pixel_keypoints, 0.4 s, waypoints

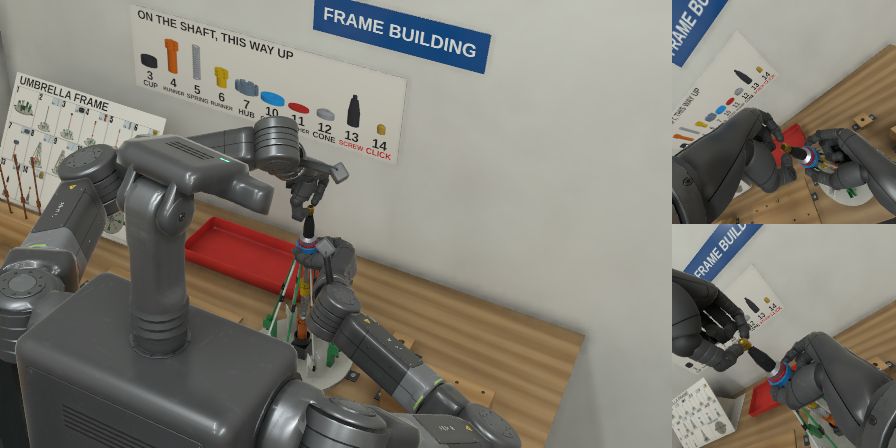R -47 41 1570, -63 -27 73, 77 -33 54, 22, tips 15 21 124, 15 72 125, 6 46 63, -10 43 56, -22 42 51. L -49 -22 1532, -9 77 63, -44 54 -72, 10, tips 18 -29 107, 18 -65 108, 6 -44 74, -10 -41 66, -21 -39 59. Base. Camera 1247, 6 -80 -59

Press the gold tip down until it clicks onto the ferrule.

R516562500467536503479528498t500512498i501488498m500500500r500500500l500500500 L475386499468479497475468495t500500499i500500500m500500500l500500500 B500500500
